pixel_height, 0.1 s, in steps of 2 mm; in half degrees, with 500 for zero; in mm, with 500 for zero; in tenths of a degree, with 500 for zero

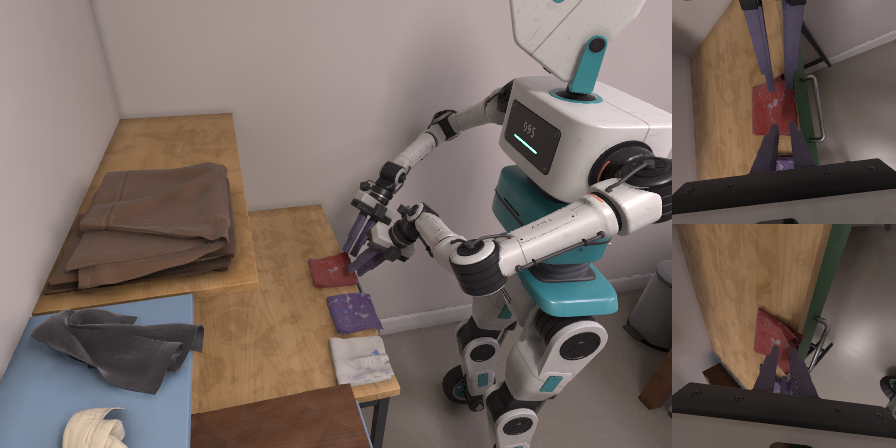R 64 768 1021, -46 74 -49, 77 61 20, 20. L 79 770 935, -58 79 18, 81 54 21, 20. Base. Camera 1575, 1 55 83, 100 -3 0

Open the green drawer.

R353245410498499502500 L360265409500501504500 B500500500
